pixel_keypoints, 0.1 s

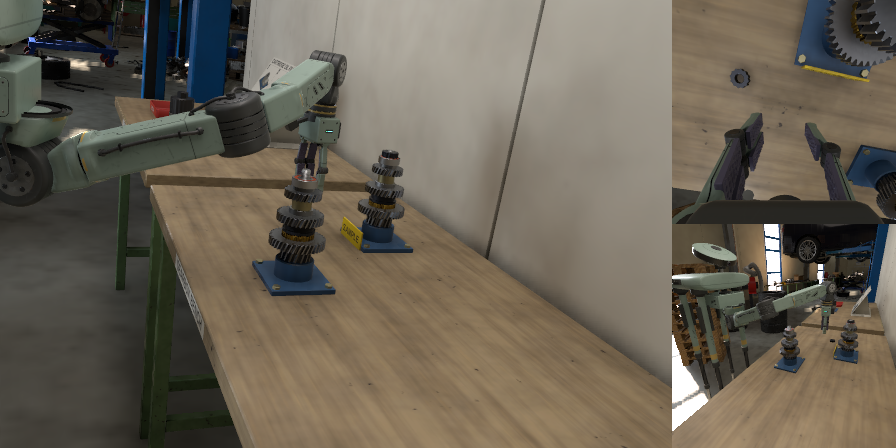R -54 -96 1514, -15 94 30, 53 33 -78, 54. Base. Camera 496, 14 -94 -30

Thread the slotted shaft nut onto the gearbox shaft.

R482366535467436534483450536 B500500500
